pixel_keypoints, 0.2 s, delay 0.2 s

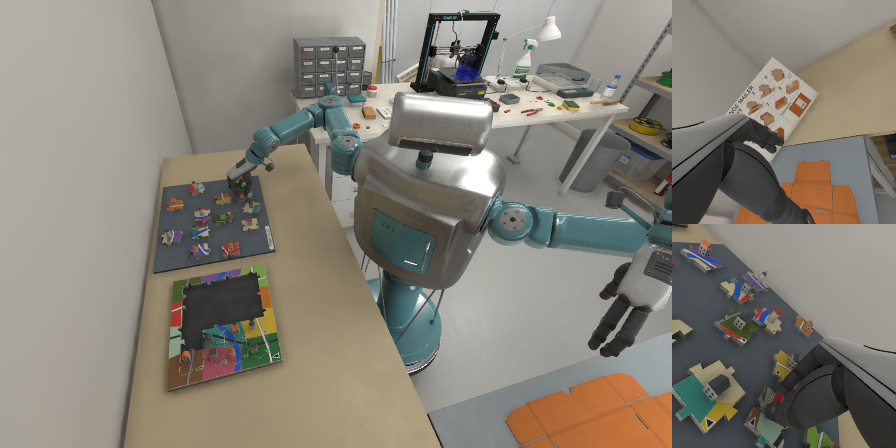R -338 -111 1195, -6 74 67, -97 11 -20, 2, tips 15 34 125, 16 59 126, 6 44 74. L 431 151 536, -5 73 68, 58 -53 62, 96, tips 15 12 123, 21 -106 124, 4 -106 125. Base. Camera 1578, 5 -73 -68

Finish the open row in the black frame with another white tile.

R401408496407450496403451497t501507497i501493497m500500497 B500500500
